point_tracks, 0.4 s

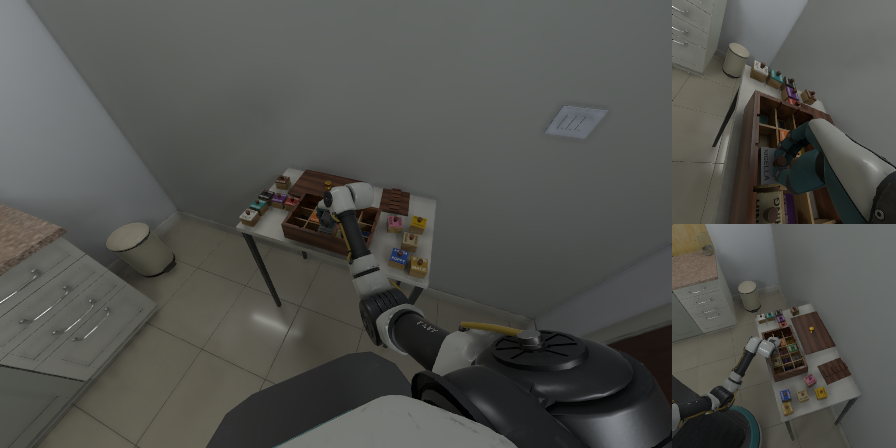R -31 -2 811, -5 65 76, -69 -57 44, 8, tips 15 34 124, 25 59 126, 6 56 125, -10 43 56, -22 41 51. Base. Camera 699, 0 -68 -74
0: (327.1, 198.0, 0.720)
1: (329.1, 224.6, 0.805)
2: (323.8, 220.2, 0.817)
3: (0.015, 0.034, 0.124)
4: (0.025, 0.059, 0.126)
5: (0.006, 0.056, 0.125)
6: (-0.010, 0.043, 0.056)
7: (-0.022, 0.041, 0.051)
base: (0.000, 0.000, 0.000)

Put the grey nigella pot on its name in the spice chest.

0: (327.3, 200.6, 0.728)
1: (328.4, 226.0, 0.815)
2: (324.7, 222.9, 0.823)
3: (0.017, 0.045, 0.121)
4: (0.023, 0.051, 0.123)
5: (0.006, 0.053, 0.124)
6: (-0.010, 0.044, 0.056)
7: (-0.021, 0.041, 0.052)
